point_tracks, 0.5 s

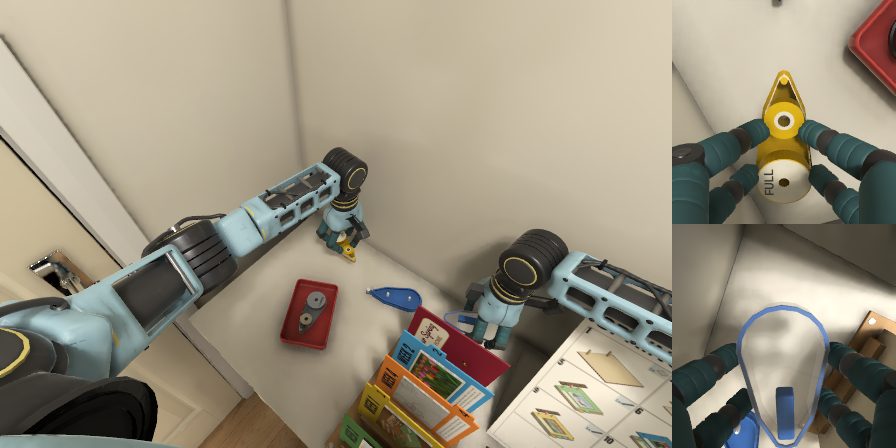R 277 194 613, 0 66 75, -26 73 -64, 53, tips 19 -35 130, 19 34 132, -19 29 131, -19 -28 131. L 17 42 765, 0 65 76, -88 37 -31, 17, tips 18 16 130, 19 -17 130, -19 -25 131, -19 26 130. Base. Camera 676, 0 -66 -75
0: (502.9, 292.8, 0.523)
1: (477.4, 306.4, 0.637)
2: (478.4, 341.3, 0.590)
3: (0.019, -0.035, 0.130)
4: (0.019, 0.034, 0.132)
5: (-0.019, 0.029, 0.131)
6: (-0.019, -0.028, 0.131)
10: (342.6, 205.9, 0.674)
11: (335.2, 243.2, 0.759)
12: (348.4, 237.4, 0.771)
13: (0.018, 0.016, 0.130)
14: (0.019, -0.017, 0.130)
15: (-0.019, -0.025, 0.131)
16: (-0.019, 0.026, 0.130)
base: (0.000, 0.000, 0.000)

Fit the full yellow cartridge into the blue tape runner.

0: (502.8, 292.7, 0.523)
1: (477.4, 309.6, 0.632)
2: (478.2, 337.5, 0.595)
3: (0.019, -0.010, 0.125)
4: (0.019, -0.002, 0.119)
5: (-0.019, -0.005, 0.117)
6: (-0.019, 0.007, 0.116)
10: (375.1, 226.3, 0.637)
11: (366.2, 257.9, 0.732)
12: (374.3, 262.8, 0.723)
13: (0.018, 0.005, 0.126)
14: (0.019, 0.000, 0.124)
15: (-0.019, -0.007, 0.125)
16: (-0.019, 0.007, 0.125)
